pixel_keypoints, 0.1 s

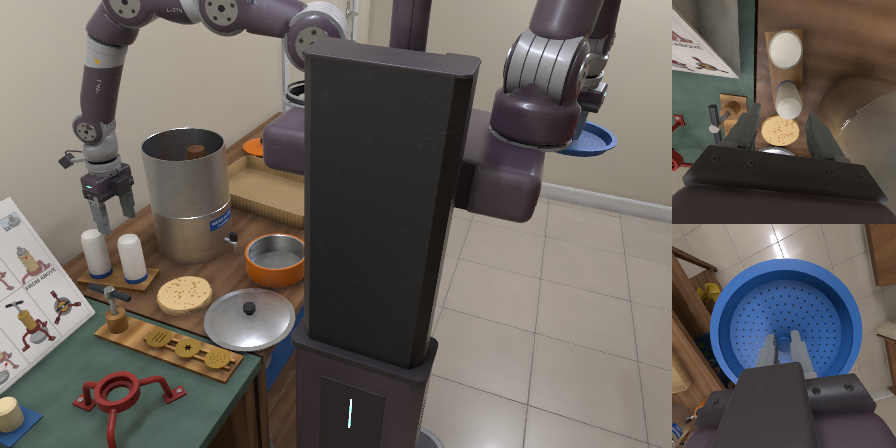R 544 -216 1208, 10 71 70, 83 33 -46, 21. L -485 -9 1151, -4 83 55, 41 -49 77, 63. Base. Camera 1579, 3 -84 -54

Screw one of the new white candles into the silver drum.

R744291500725357498739362501 L273435513297492512269519512 B500500500
